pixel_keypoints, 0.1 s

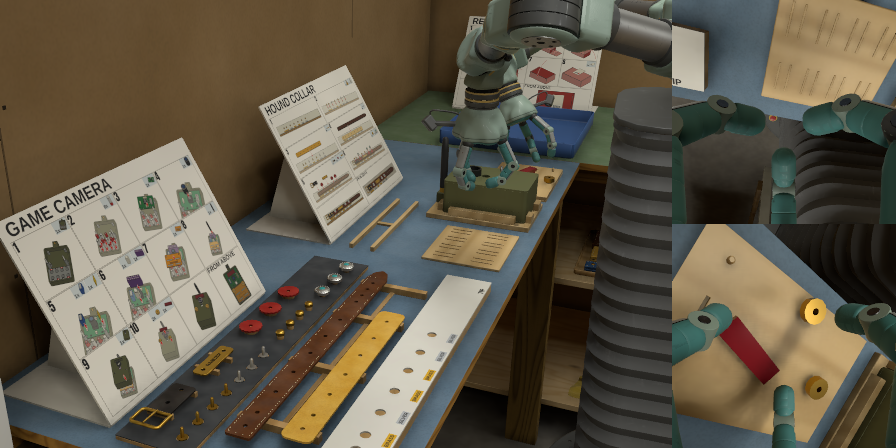R 466 -156 1952, 35 94 0, -32 12 -94, 81, tips 0 -49 147, 41 24 147, -42 24 146. L 254 -68 1495, 1 92 39, -33 -36 87, 29, tips 0 23 133, 20 -11 133, -19 -11 133. Base. Camera 663, 0 -92 -38

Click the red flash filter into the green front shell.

R677332501697402502692406499t500500500i500500500m500500500 L642347500631435502646450498t500501500i499499500m500500500 B500500500
